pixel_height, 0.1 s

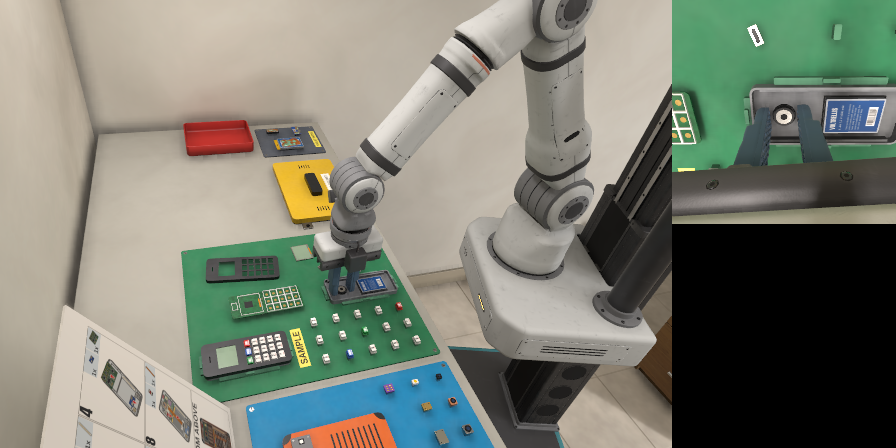R 71 629 607, 0 100 -1, 93 0 38, 23. Camera 645, 6 62 78, 100 -9 0

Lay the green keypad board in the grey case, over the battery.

R341281025500501500500
